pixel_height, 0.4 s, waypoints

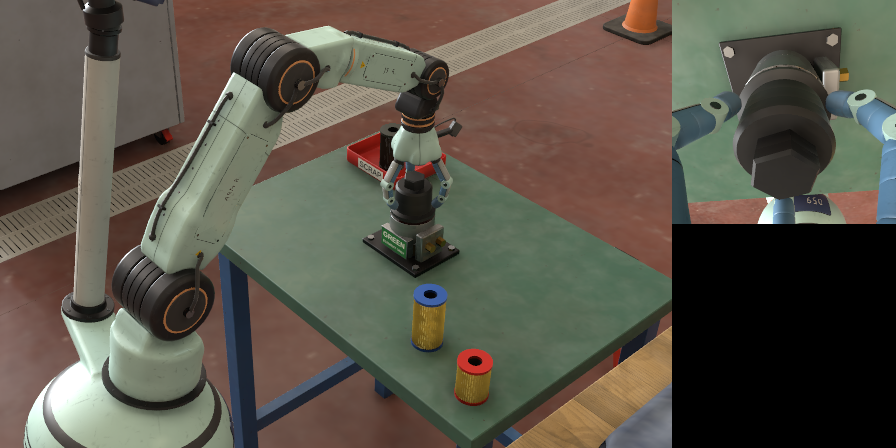R 148 1006 1515, 0 100 0, 7 0 -100, 74, tips 0 -45 146, 39 22 146, -39 22 146. Base. Camera 1131, 0 58 82, 100 0 0

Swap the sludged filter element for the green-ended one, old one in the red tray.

R413194125501396500501t500500500i501501500m499500500 B500500500
